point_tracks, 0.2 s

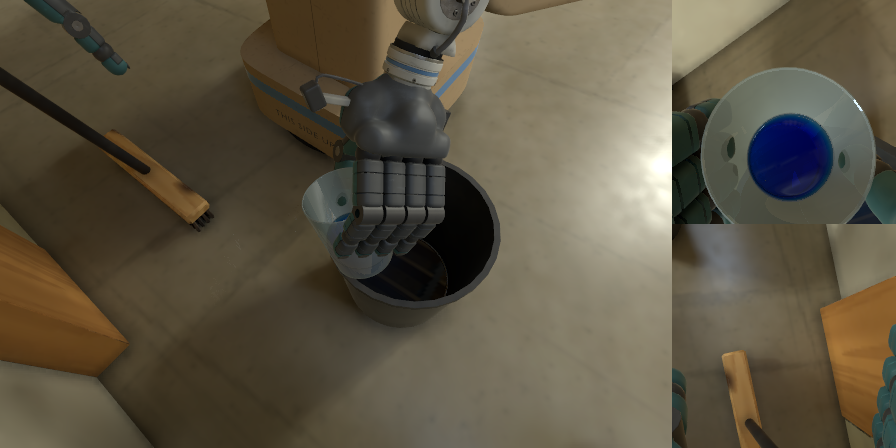R -409 -204 523, 13 78 61, -78 46 -42, 156, tips 0 -96 181, 43 93 184, 14 93 184, -14 93 184, -43 93 184. L 30 -12 501, -26 81 53, -37 -59 72, 84, tips 0 59 180, 43 -51 183, 14 -51 183, -14 -51 183, -43 -51 183. Camera 833, -7 -47 -88
0: (-20.1, -26.0, 0.450)
1: (106.9, 58.6, 0.560)
2: (-34.6, 96.4, 0.486)
3: (0.000, -0.096, 0.181)
4: (0.043, 0.093, 0.184)
5: (0.014, 0.093, 0.184)
6: (-0.014, 0.093, 0.184)
7: (-0.043, 0.093, 0.184)
10: (388.2, 129.1, 0.437)
11: (342.6, 192.8, 0.538)
12: (375.5, 237.9, 0.463)
13: (0.000, 0.059, 0.180)
14: (0.043, -0.051, 0.183)
15: (0.014, -0.051, 0.183)
16: (-0.014, -0.051, 0.183)
17: (-0.043, -0.051, 0.183)

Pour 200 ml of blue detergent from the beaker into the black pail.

0: (-20.2, -25.8, 0.450)
1: (106.8, 58.7, 0.560)
2: (-34.6, 96.6, 0.487)
10: (361.5, 136.8, 0.435)
11: (315.6, 197.5, 0.530)
12: (347.0, 239.6, 0.475)
13: (0.000, 0.037, 0.178)
14: (0.043, -0.042, 0.183)
15: (0.014, -0.041, 0.183)
16: (-0.014, -0.042, 0.183)
17: (-0.043, -0.042, 0.183)
